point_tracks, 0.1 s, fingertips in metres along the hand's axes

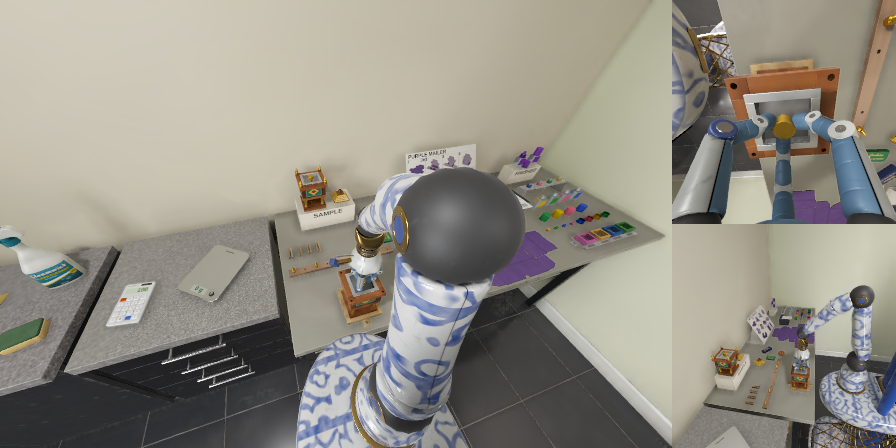R 81 173 691, -1 71 70, 31 -66 68, 20, tips 0 -19 146, 16 10 146, -14 7 146. Base. Camera 759, 0 -71 -70
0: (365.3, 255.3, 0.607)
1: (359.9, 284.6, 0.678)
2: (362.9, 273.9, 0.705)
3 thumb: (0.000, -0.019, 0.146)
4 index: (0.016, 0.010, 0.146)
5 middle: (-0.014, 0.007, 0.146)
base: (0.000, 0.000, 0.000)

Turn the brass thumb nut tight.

0: (364.8, 255.1, 0.607)
1: (358.3, 281.6, 0.684)
2: (363.7, 276.7, 0.697)
3 thumb: (0.000, -0.007, 0.140)
4 index: (0.000, 0.001, 0.137)
5 middle: (0.002, -0.001, 0.136)
